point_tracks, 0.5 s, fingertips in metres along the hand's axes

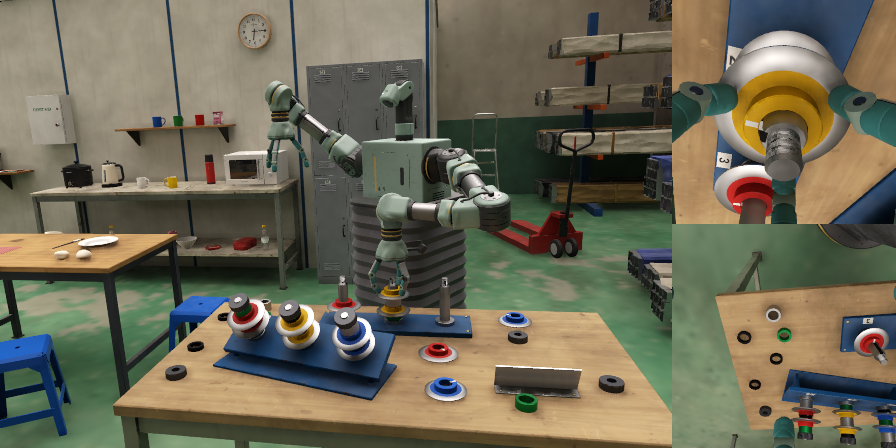R -182 -203 1819, 5 98 21, 70 12 -70, 142, tips 0 -82 147, 71 41 147, -71 41 147. L 167 188 1552, 4 98 21, 54 16 -83, 66, tips 0 41 146, 36 -21 146, -35 -21 147. Base. Camera 647, -5 -98 -21
0: (280.0, 129.2, 1.793)
1: (268.0, 163.4, 1.876)
2: (297.6, 165.4, 1.762)
3 thumb: (0.000, -0.082, 0.147)
4 index: (0.071, 0.041, 0.147)
5 middle: (-0.071, 0.041, 0.147)
10: (390.9, 247.5, 1.526)
11: (401.2, 290.6, 1.516)
12: (382.8, 283.1, 1.587)
13 thumb: (0.000, 0.041, 0.146)
14 index: (0.036, -0.021, 0.146)
15 middle: (-0.035, -0.021, 0.147)
base: (0.000, 0.000, 0.000)

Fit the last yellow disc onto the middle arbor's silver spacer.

10: (390.8, 241.7, 1.523)
11: (401.3, 285.0, 1.512)
12: (382.6, 277.6, 1.584)
13 thumb: (0.000, 0.041, 0.147)
14 index: (0.037, -0.021, 0.148)
15 middle: (-0.036, -0.021, 0.147)
